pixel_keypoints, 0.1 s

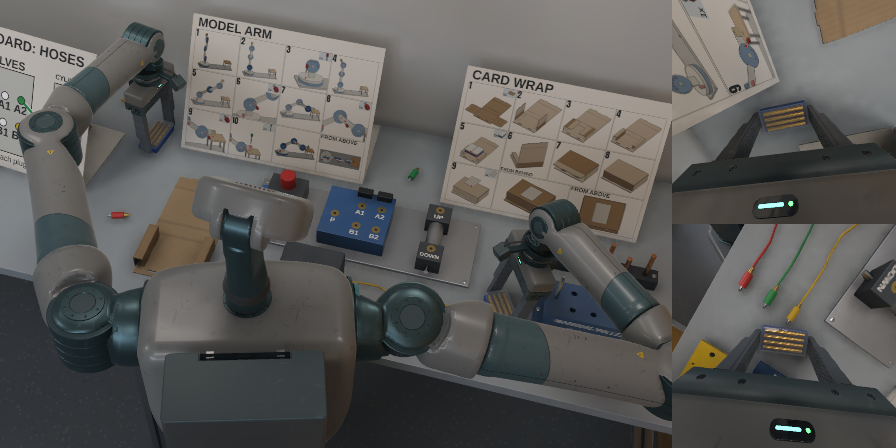R 325 165 1789, -22 65 72, -21 -76 62, 84. L -402 -205 2061, -3 64 77, -43 69 -59, 85. Base. Camera 1488, 4 -64 -77

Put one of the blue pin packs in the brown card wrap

R688560494672647496658588492 L316302497311380499333341496 B500500500
